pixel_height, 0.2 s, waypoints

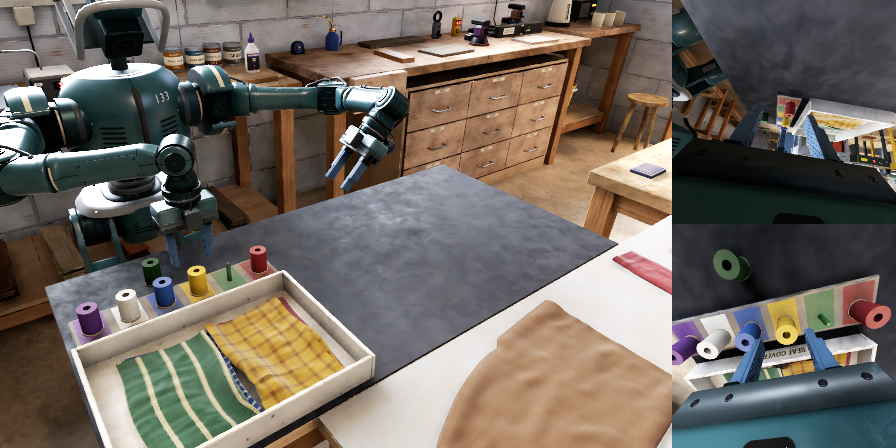R -272 542 814, 0 100 1, 80 0 59, 56. L 16 481 1039, -56 76 -32, 50 0 -87, 58. Base. Camera 651, 1 50 87, 100 -2 0

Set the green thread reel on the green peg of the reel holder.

R179252105500500500500 L338179170 B500500500
